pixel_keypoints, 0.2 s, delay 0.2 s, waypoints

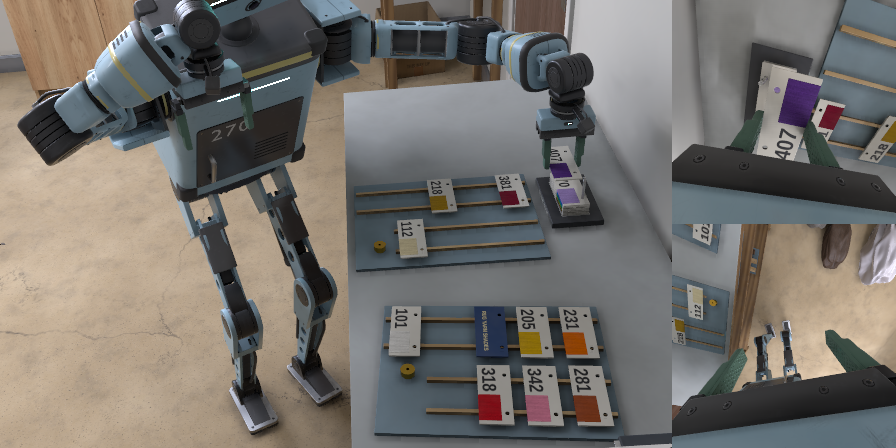R -213 -168 1477, 9 80 59, -87 35 -35, 110. L 485 -135 1746, 9 80 60, -100 8 5, 55. Base. Camera 1088, -9 -80 -59

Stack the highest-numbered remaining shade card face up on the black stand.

R370271500 L735334501715409501747405502 B500501500
